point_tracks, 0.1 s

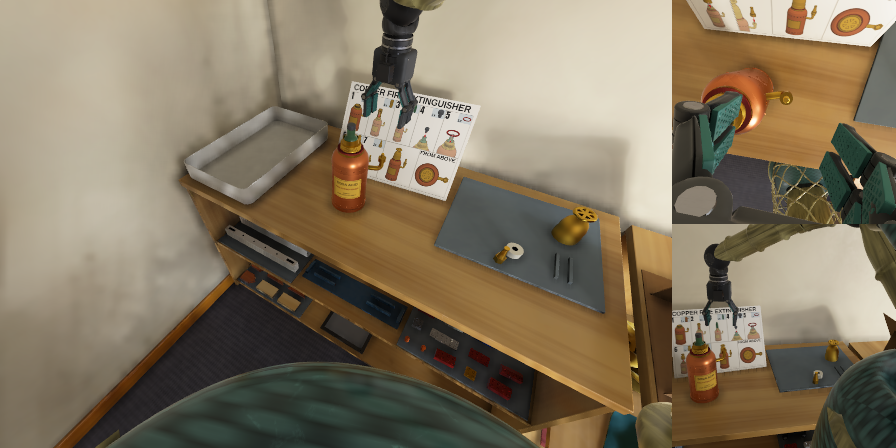R 127 -273 708, 0 67 74, 80 45 -40, 85. Camera 656, 0 -67 -74
0: (393.2, 61.5, 0.619)
1: (368.0, 107.9, 0.729)
2: (404.7, 120.2, 0.687)

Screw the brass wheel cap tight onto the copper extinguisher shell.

0: (416.4, 69.9, 0.620)
1: (386.9, 115.9, 0.728)
2: (426.4, 126.9, 0.690)
